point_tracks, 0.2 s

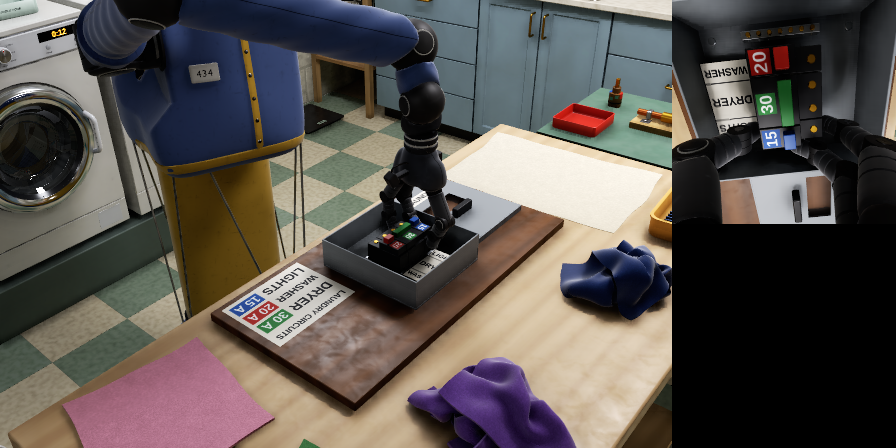R 156 12 1357, 4 84 54, -62 -41 67, 52, tips 0 -39 176, 15 53 178, -15 18 173. Base. Camera 808, -5 -85 -53
0: (418.8, 174.3, 1.292)
1: (430.5, 237.4, 1.333)
2: (404.2, 221.8, 1.381)
3: (0.000, -0.039, 0.176)
4: (0.015, 0.053, 0.178)
5: (-0.015, 0.018, 0.173)
base: (0.000, 0.000, 0.000)

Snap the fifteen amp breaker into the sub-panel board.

0: (418.2, 173.7, 1.291)
1: (430.4, 237.2, 1.331)
2: (403.0, 220.9, 1.382)
3: (0.000, -0.041, 0.175)
4: (0.015, 0.056, 0.178)
5: (-0.015, 0.021, 0.173)
